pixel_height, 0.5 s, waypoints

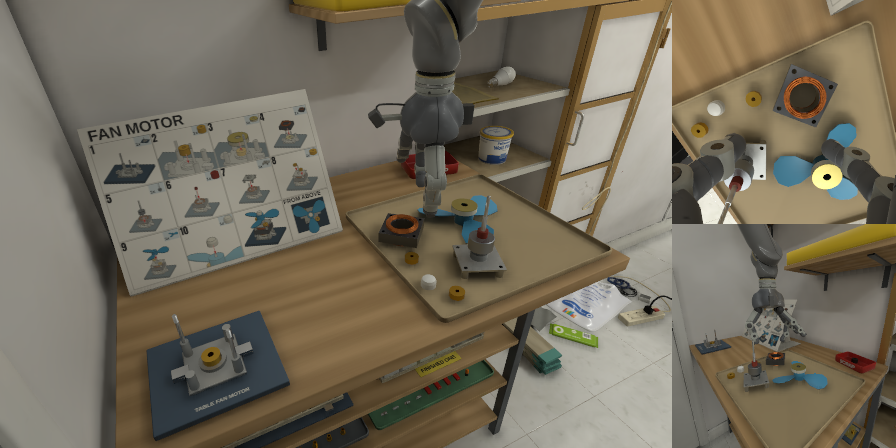R 142 359 649, 0 100 1, 2 -1 100, 78, tips 0 -52 176, 30 122 159, 0 50 178, -30 124 157. Base. Camera 488, -3 55 84, 100 5 0

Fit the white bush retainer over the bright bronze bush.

R465187085499515500501t500499500i500504496m500500500r500500500 B500500500
